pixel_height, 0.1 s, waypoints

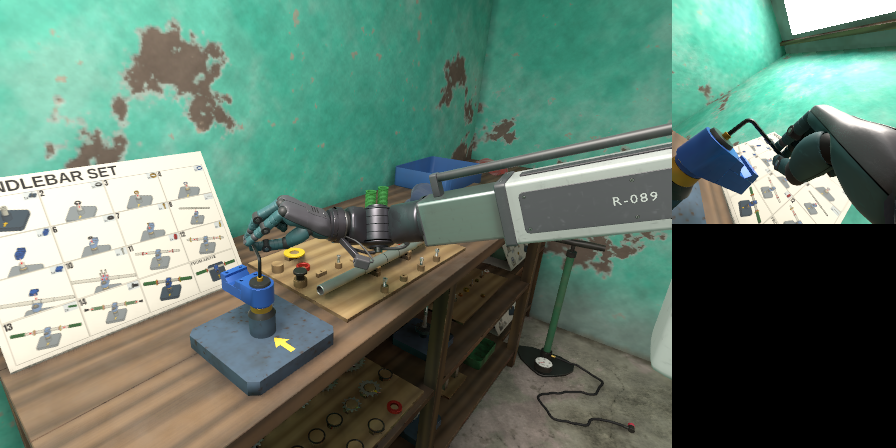R -137 273 623, -87 48 -11, -44 -86 -27, 0, tips 15 39 121, 24 56 121, 6 54 123, -8 29 64, -17 31 56. Base. Camera 433, 1 36 93, 100 -2 0

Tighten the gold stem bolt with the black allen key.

R252240161500500500499t500512495i499496499m500494497r500500500l501500501 B501500500
